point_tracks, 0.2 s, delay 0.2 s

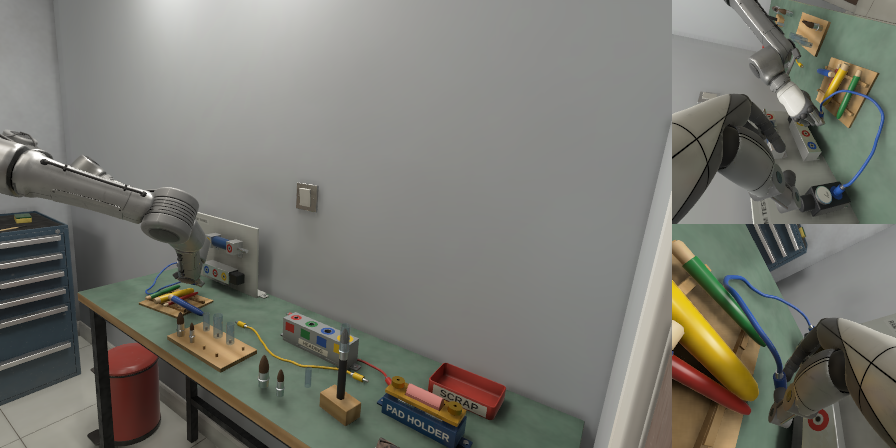R -486 205 1370, 15 76 63, -76 -32 56, 2, tips 17 37 122, 19 62 122, 7 48 67, -11 47 60. L -679 -15 1364, 32 66 68, -82 -17 55, 13, tips 16 -29 122, 18 -71 123, 7 -47 80, -10 -44 71. Base. Camera 567, 6 -97 -22
0: (181.8, 257.4, 1.294)
1: (197.3, 283.0, 1.364)
2: (193.8, 280.5, 1.376)
3: (0.017, 0.037, 0.122)
4: (0.019, 0.062, 0.122)
5: (0.007, 0.048, 0.067)
6: (-0.011, 0.047, 0.060)
10: (115.0, 194.2, 1.282)
11: (136.8, 217.8, 1.374)
12: (142.0, 219.5, 1.355)
13: (0.016, -0.029, 0.122)
14: (0.018, -0.071, 0.123)
15: (0.007, -0.047, 0.080)
16: (-0.010, -0.044, 0.071)
base: (0.000, 0.000, 0.000)

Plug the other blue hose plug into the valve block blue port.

0: (171.5, 248.2, 1.284)
1: (194.2, 269.0, 1.365)
2: (190.7, 267.2, 1.376)
3: (0.018, 0.051, 0.117)
4: (0.021, 0.052, 0.118)
5: (0.007, 0.048, 0.068)
6: (-0.011, 0.046, 0.061)
13: (0.016, -0.030, 0.122)
